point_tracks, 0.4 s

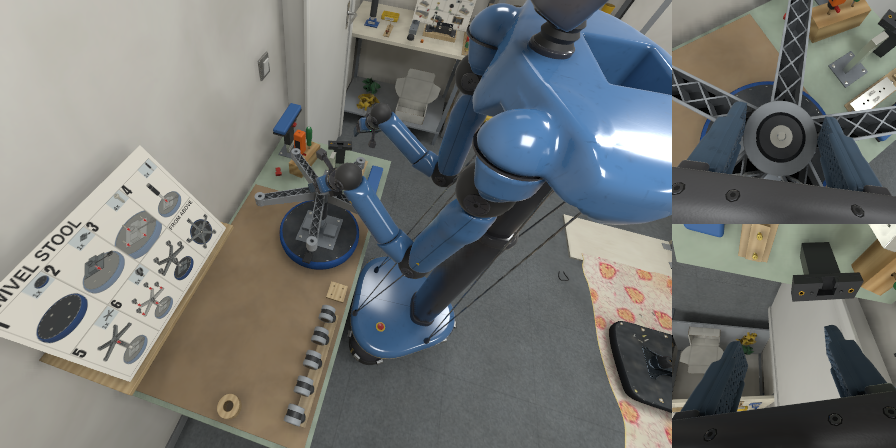R 124 -398 1344, -17 0 99, -98 13 -17, 72. L -49 -136 1052, -37 -3 93, 87 -37 33, 67. Base. Camera 1129, 7 -57 -82
0: (371.6, 122.0, 1.226)
1: (373.9, 130.2, 1.352)
2: (353.4, 131.8, 1.336)
10: (333.6, 179.3, 0.941)
11: (331.7, 178.7, 1.066)
12: (309.1, 187.1, 1.037)
base: (0.000, 0.000, 0.000)

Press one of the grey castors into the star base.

0: (371.7, 122.0, 1.226)
1: (373.9, 130.2, 1.352)
2: (353.5, 131.9, 1.336)
10: (334.0, 179.2, 0.939)
11: (334.4, 177.6, 1.068)
12: (306.8, 187.8, 1.032)
